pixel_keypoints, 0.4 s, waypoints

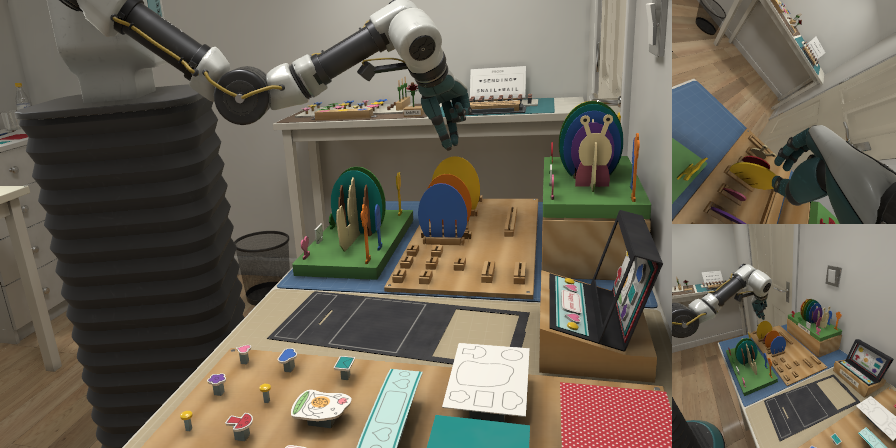R 209 -155 1166, 31 92 22, 30 -32 90, 13, tips 15 33 125, 24 60 125, 6 61 125, -10 40 66, -22 39 60. Base. Camera 383, -9 -95 -31

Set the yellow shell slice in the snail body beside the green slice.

R595288506613383506614379502t500499500r500500500l500500499 B500500500
